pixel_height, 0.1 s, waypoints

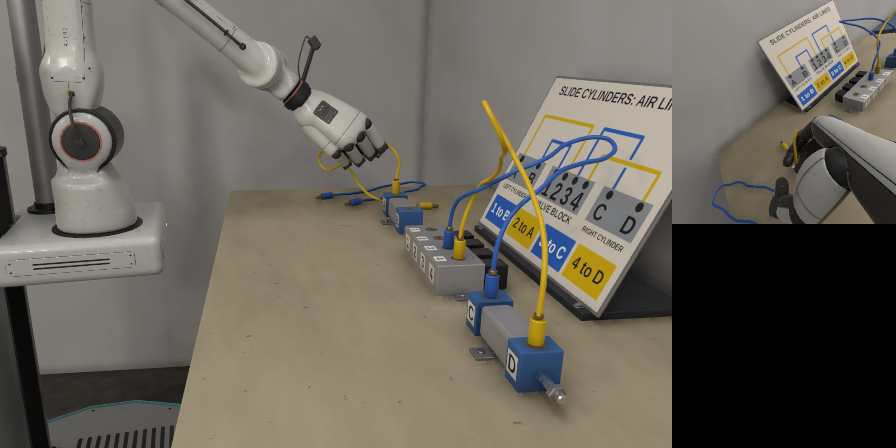R 68 205 1277, 41 61 68, 70 27 -66, 9, tips 24 45 155, 25 89 156, 9 62 105, -14 57 94, -31 56 85. Base. Camera 332, 0 28 96, 100 0 0

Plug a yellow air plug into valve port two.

R373146131501500499501t500500500i500500500m500500500r500500500l500500500 B500500500
